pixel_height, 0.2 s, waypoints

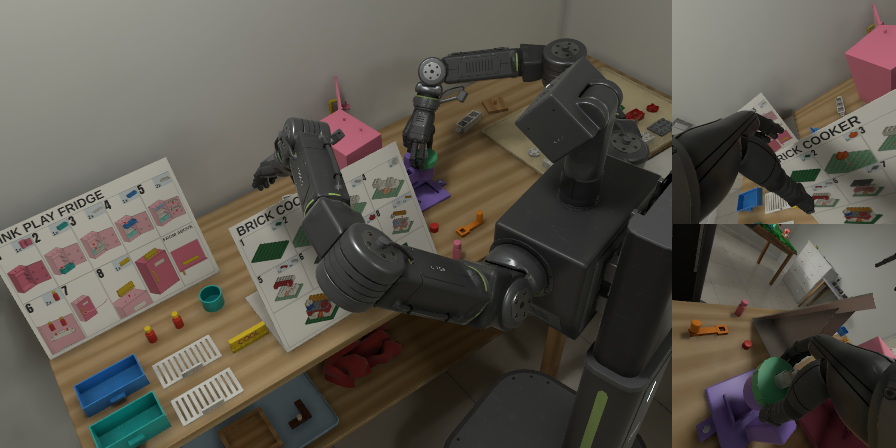R 106 1044 1263, 0 100 0, -45 0 -90, 62, tips 13 1 104, 20 76 105, 5 76 105, -8 34 55, -18 33 50. L -182 839 943, 0 100 0, 73 0 -68, 81, tips 13 10 103, 18 -89 104, 3 -90 105, -11 -90 102, -24 -88 86. Base. Camera 1178, -7 70 71, 99 10 0

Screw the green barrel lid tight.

R423155134500522499482t500505500i500495500m500495500l500500500 L286190340
